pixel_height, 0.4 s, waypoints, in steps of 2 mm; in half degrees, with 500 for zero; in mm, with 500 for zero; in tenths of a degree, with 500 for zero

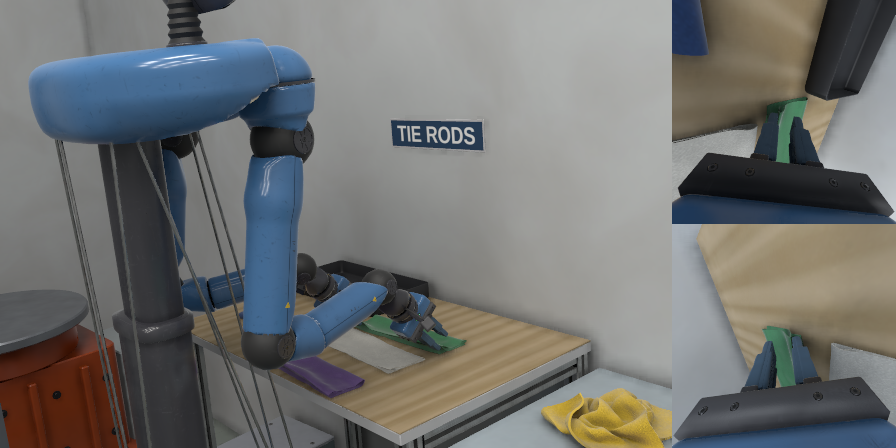R 166 648 1656, 55 72 43, -57 69 -44, 25. L -5 649 1855, 55 72 43, 57 -70 44, 20. Base. Camera 1544, -2 22 98, 100 9 0

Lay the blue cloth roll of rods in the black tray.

R424329459491500511508 L351307460491500511513 B500500500
